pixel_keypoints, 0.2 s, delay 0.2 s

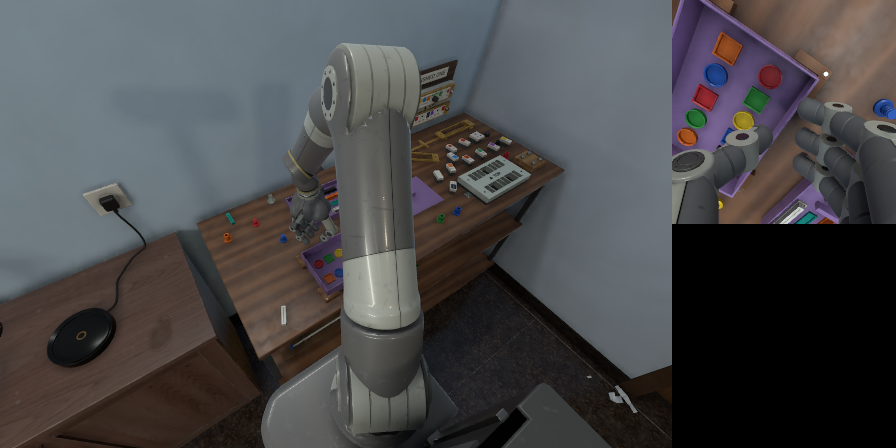R -61 33 949, 7 66 75, -89 -30 35, 21, tips 0 -23 176, 30 21 178, 0 21 178, -30 21 178. Base. Camera 843, 0 -65 -76

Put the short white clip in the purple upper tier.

R461512428471552440461549432t500500500i500500500m500500500r500500500 B500500500
